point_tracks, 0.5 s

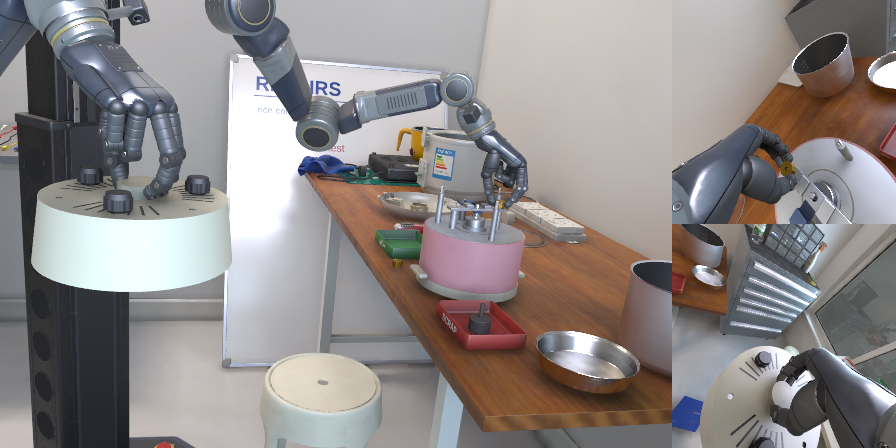R -202 -45 645, -9 96 28, 89 20 -41, 32, tips 14 23 124, 23 69 125, 6 71 125, -10 43 56, -22 42 51. L 328 -49 1258, -10 95 29, -98 -14 13, 15, tips 16 -32 124, 24 -62 125, 6 -63 125, -10 -41 58, -21 -41 53. Base. Camera 460, 9 -96 -28
0: (138.4, 59.1, 0.611)
1: (119.4, 175.0, 0.656)
2: (157.6, 183.8, 0.634)
3: (0.014, 0.023, 0.124)
4: (0.023, 0.069, 0.125)
5: (0.006, 0.071, 0.125)
6: (-0.010, 0.043, 0.056)
7: (-0.022, 0.042, 0.051)
10: (509.2, 139.1, 1.223)
11: (489.9, 197.4, 1.260)
12: (507.6, 199.7, 1.256)
13: (0.016, -0.032, 0.124)
14: (0.024, -0.062, 0.125)
15: (0.006, -0.063, 0.125)
16: (-0.010, -0.041, 0.058)
17: (-0.021, -0.041, 0.053)
base: (0.000, 0.000, 0.000)

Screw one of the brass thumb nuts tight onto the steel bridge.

0: (138.5, 58.6, 0.611)
1: (124.8, 175.8, 0.652)
2: (151.9, 182.0, 0.637)
3: (0.016, 0.050, 0.115)
4: (0.022, 0.057, 0.122)
5: (0.006, 0.058, 0.120)
7: (-0.021, 0.041, 0.052)
10: (509.5, 139.5, 1.225)
11: (496.2, 197.6, 1.268)
12: (502.4, 200.2, 1.250)
13: (0.016, -0.046, 0.120)
14: (0.023, -0.056, 0.123)
15: (0.006, -0.057, 0.123)
16: (-0.011, -0.042, 0.056)
17: (-0.021, -0.042, 0.051)
